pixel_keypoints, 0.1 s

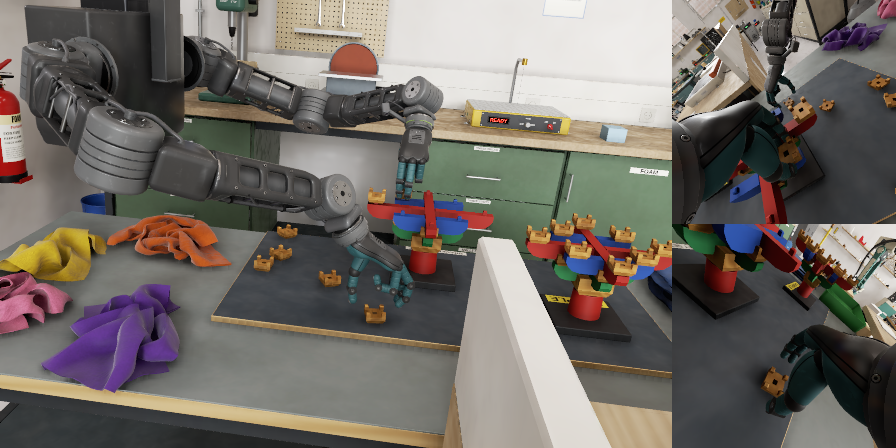R 75 138 1088, -8 94 34, 100 5 8, 70, tips 15 4 124, 24 89 125, 7 89 125, -10 40 66. L 152 -75 1306, -7 93 36, 15 -35 92, 32, tips 15 -22 124, 24 -69 126, 6 -68 126, -11 -43 56. Base. Camera 549, 7 -94 -34

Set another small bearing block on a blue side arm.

R544535506521623506554624504t500514500i500487500m500488500r500500500 L573370500567445495566453505t500499500m500500500r500500500 B500500500
